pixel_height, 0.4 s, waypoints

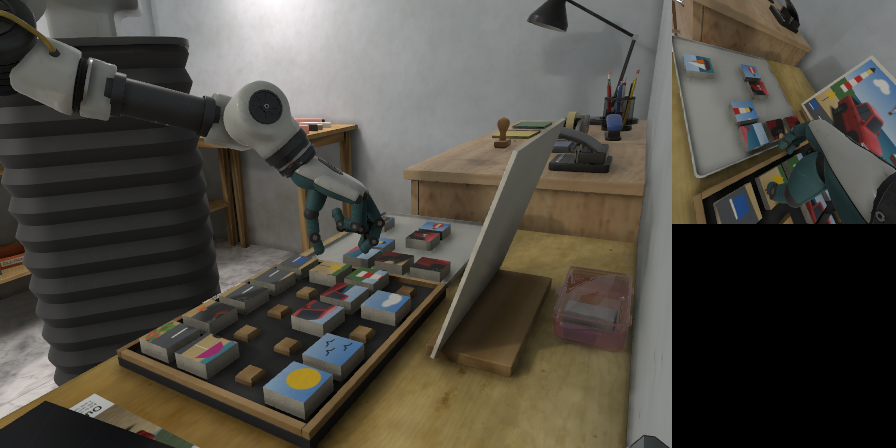R -3 233 655, 0 100 1, 99 0 10, 51, tips 15 14 125, 24 79 126, 6 80 125, -10 41 66, -21 39 59. Base. Camera 292, -2 29 96, 100 5 0

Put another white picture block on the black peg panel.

R372239056499446500499t500500500i500500500m500500500l500500500 B500500500
